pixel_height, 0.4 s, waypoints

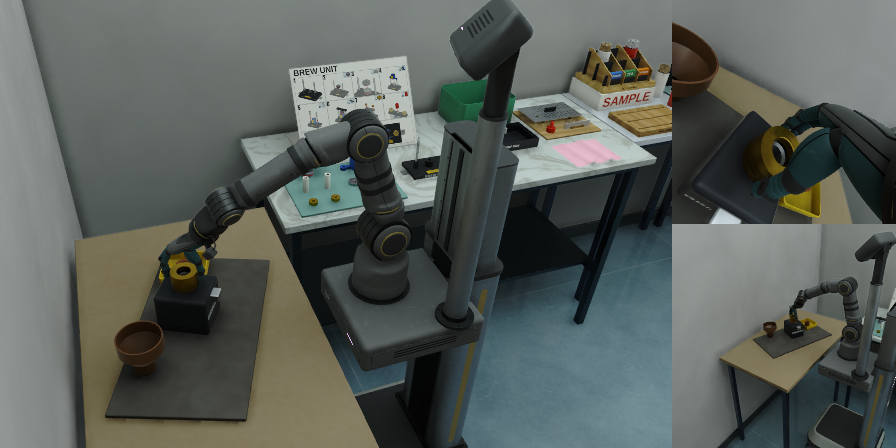R -306 915 1060, 1 100 0, -98 1 20, 66, tips 13 0 104, 20 79 105, 5 79 105. Base. Camera 1063, 2 59 81, 100 -3 0

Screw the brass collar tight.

R183272148500422501499t500500500i500500500m500500500 B500500500
